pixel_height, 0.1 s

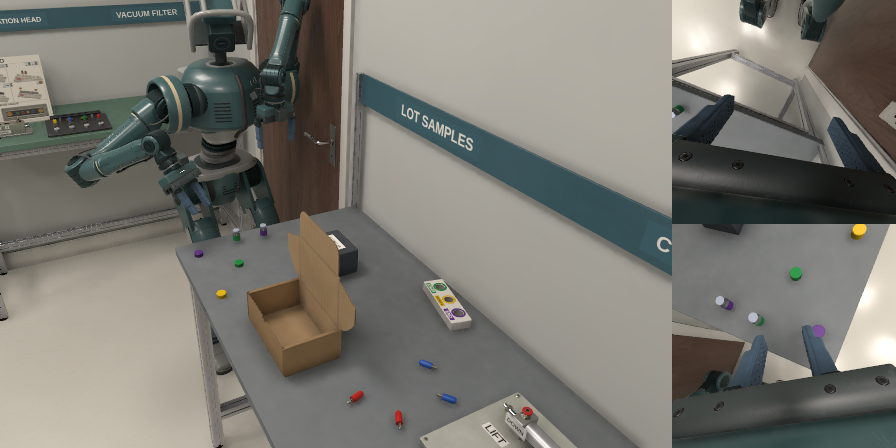R -369 731 1359, 54 81 -23, -48 7 -87, 42. L -181 650 1667, 0 100 0, 77 0 64, 110. Base. Camera 864, 1 50 87, 100 -2 0

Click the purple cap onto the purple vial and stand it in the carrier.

R198219103494506500500 L275140214
